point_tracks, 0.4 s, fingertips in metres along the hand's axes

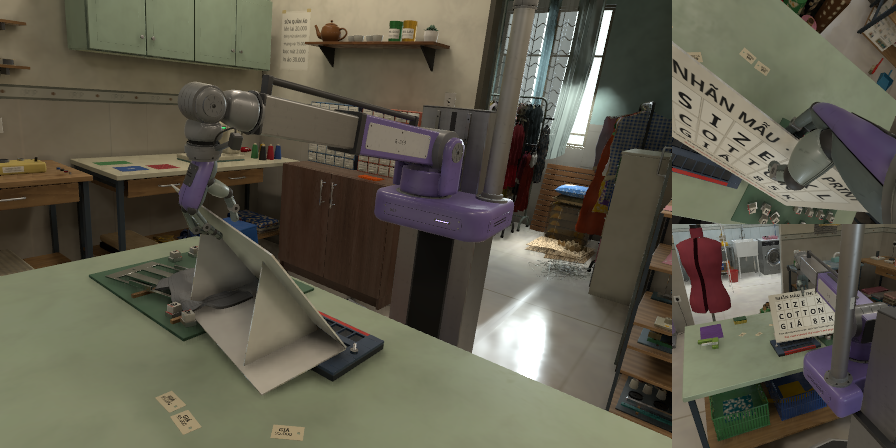R -216 1 898, 41 65 64, -67 69 -28, 31, tips 15 24 122, 21 69 123, 4 70 123, -12 70 120, -28 71 108. Base. Camera 518, 8 -96 -27
0: (184.9, 179.5, 0.822)
1: (232.6, 214.7, 0.905)
2: (213.3, 232.8, 0.891)
3 thumb: (0.015, 0.024, 0.122)
4 index: (0.021, 0.069, 0.123)
5 middle: (0.004, 0.070, 0.123)
6 ring: (-0.012, 0.070, 0.120)
7 little: (-0.028, 0.071, 0.108)
base: (0.000, 0.000, 0.000)

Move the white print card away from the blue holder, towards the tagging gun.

0: (184.7, 179.5, 0.822)
1: (231.0, 216.0, 0.905)
2: (214.5, 231.5, 0.893)
3 thumb: (0.015, 0.029, 0.122)
4 index: (0.021, 0.067, 0.122)
5 middle: (0.004, 0.066, 0.123)
6 ring: (-0.012, 0.064, 0.120)
7 little: (-0.028, 0.064, 0.108)
